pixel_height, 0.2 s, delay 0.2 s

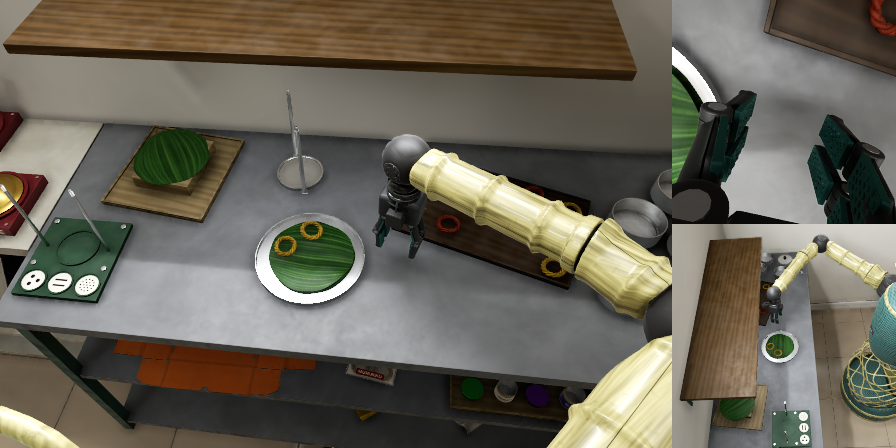R 96 883 658, 0 100 0, 90 1 -43, 59. Base. Camera 958, -3 78 62, 100 4 0

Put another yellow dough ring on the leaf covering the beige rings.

R448241075500500499500 B500500500
